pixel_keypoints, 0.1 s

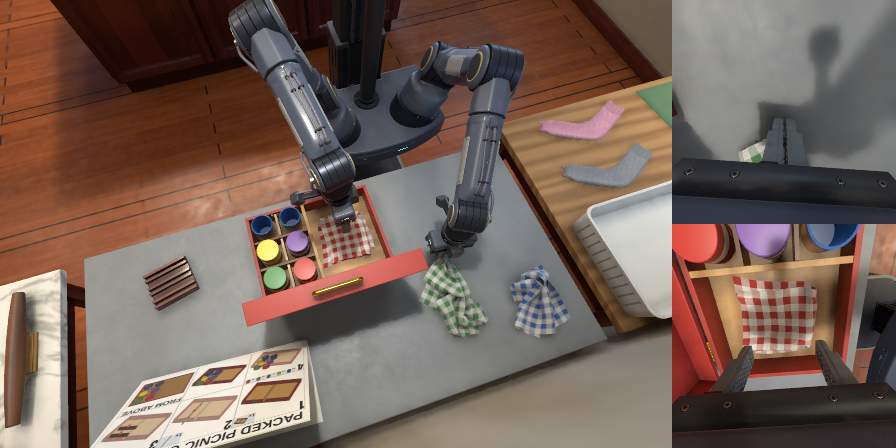R 13 -22 855, 9 36 93, -30 -88 37, 71. L 289 79 935, 1 43 90, 98 -17 7, 2. Base. Camera 1730, -2 -38 -93

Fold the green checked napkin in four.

R500454500 L614497512603526508599527508 B500500500
